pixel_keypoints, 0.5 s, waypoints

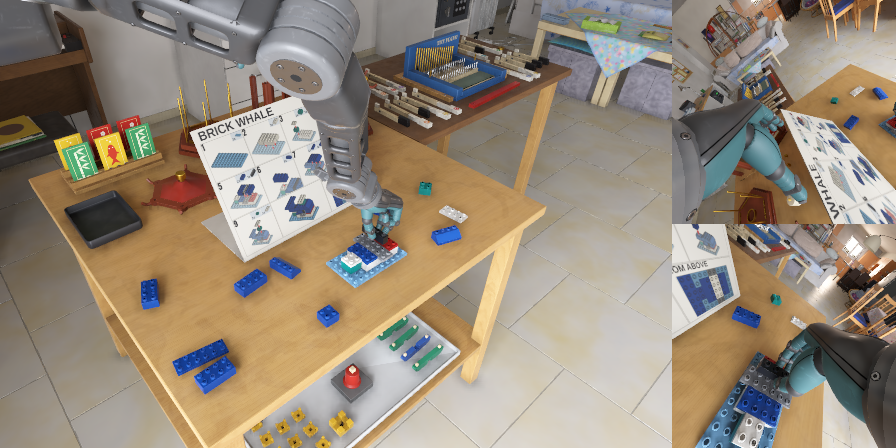R 90 15 1065, -1 78 63, 75 -41 52, 12, tips 15 33 125, 24 60 126, 6 61 126, -10 41 61. L -151 -355 1034, 0 78 62, -76 40 -51, 96, tips 15 12 123, 21 -106 124, 4 -106 125, -13 -107 122. Base. Camera 747, 0 -78 -62

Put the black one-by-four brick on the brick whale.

R544444502537515505544509498t501508498i499496499m500496499r500500500 L423159500 B500500500
